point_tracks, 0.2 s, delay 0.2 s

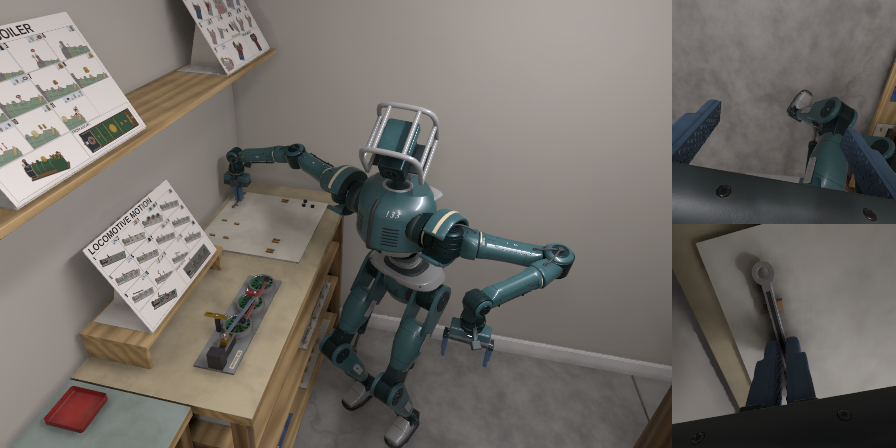R -442 -120 2168, -3 84 54, 97 15 -18, 6. L 378 389 1403, -3 84 54, -94 -20 28, 110. Base. Camera 1107, 2 -84 -54
0: (235.9, 173.0, 2.103)
1: (235.3, 196.3, 2.170)
2: (240.7, 197.1, 2.165)
10: (470.3, 325.5, 1.339)
11: (441.0, 349.0, 1.421)
12: (485.7, 361.4, 1.385)
base: (0.000, 0.000, 0.000)

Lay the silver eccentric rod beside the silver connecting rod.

0: (235.1, 167.4, 2.085)
1: (235.2, 191.2, 2.151)
2: (239.3, 191.8, 2.147)
